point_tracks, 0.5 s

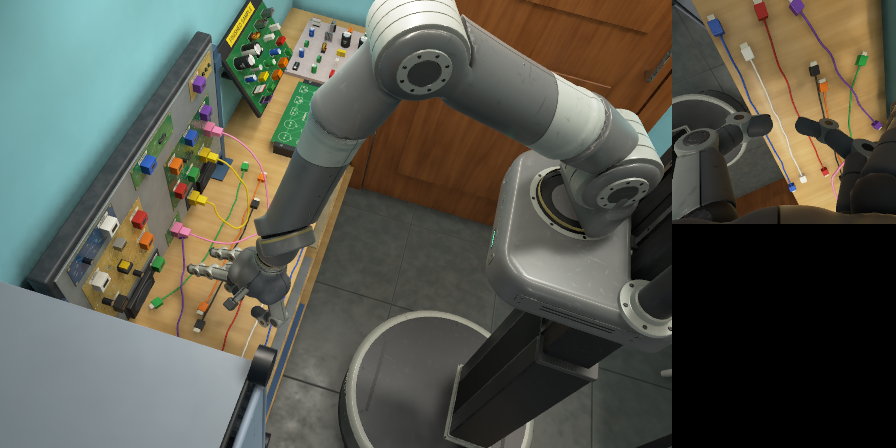R -178 162 1108, -34 55 76, -74 -66 14, 25, tips 0 -25 158, 30 125 156, 0 23 160, -30 125 157. Base. Camera 1946, 11 -55 -83
0: (260.5, 275.7, 1.017)
1: (254.3, 312.0, 1.105)
2: (238.0, 296.5, 1.111)
3: (0.000, -0.025, 0.158)
4: (0.030, 0.125, 0.156)
5: (0.000, 0.023, 0.160)
6: (-0.030, 0.125, 0.157)
base: (0.000, 0.000, 0.000)

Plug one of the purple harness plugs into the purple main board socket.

0: (211.0, 331.0, 1.001)
1: (221.5, 360.5, 1.096)
2: (198.5, 356.0, 1.093)
3: (0.000, -0.026, 0.158)
5: (0.000, 0.024, 0.160)
